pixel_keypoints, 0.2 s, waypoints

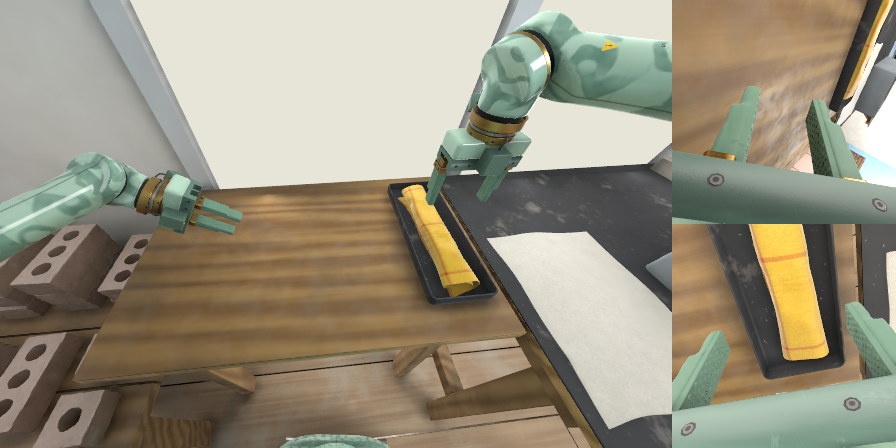R 226 -53 433, 1 66 75, 100 -8 6, 91. L -219 -3 489, 82 34 47, 57 -56 -60, 37. Base. Camera 437, 0 -67 -74

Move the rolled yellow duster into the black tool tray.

done
